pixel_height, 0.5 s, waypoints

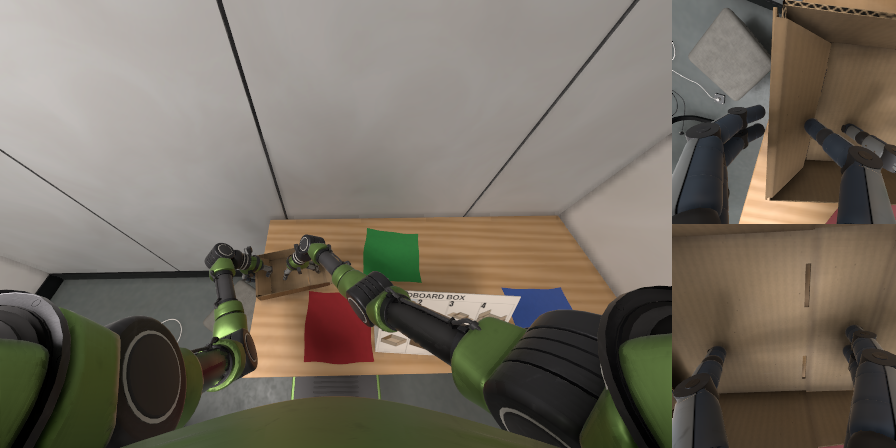R -153 951 382, 1 100 0, 96 -1 27, 126, tips 0 -75 145, 12 74 147, -12 74 147. L -326 922 357, 2 100 0, 97 -2 23, 43, tips 0 32 146, 12 -29 147, -12 -29 147. Base. Camera 967, 0 83 56, 100 0 0

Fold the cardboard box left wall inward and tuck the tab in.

R302274003499500499491t500505502i500494502m500494503 L260276040498500508493t500496499i500505500m500507500 B500500500
